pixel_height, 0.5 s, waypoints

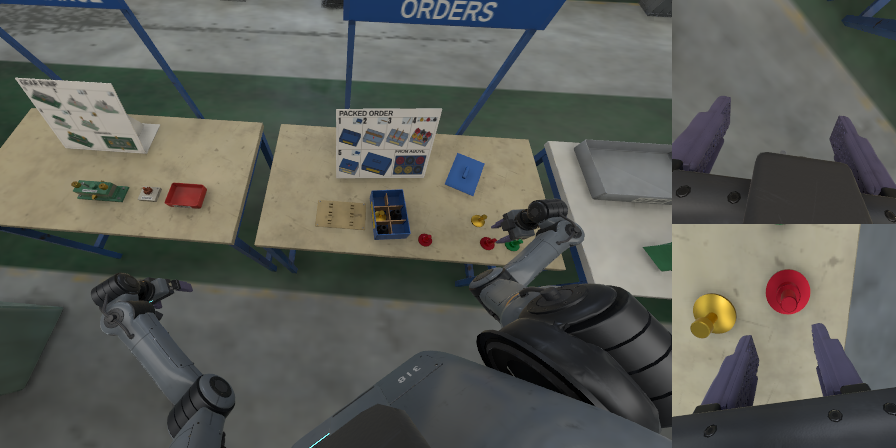R 625 814 276, 0 100 0, 5 0 -100, 50. L -547 790 48, 0 100 0, 86 0 51, 94. Base. Camera 925, 0 93 36, 100 0 0

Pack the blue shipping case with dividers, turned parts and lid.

R502235102500500499500 L172295135 B500500500
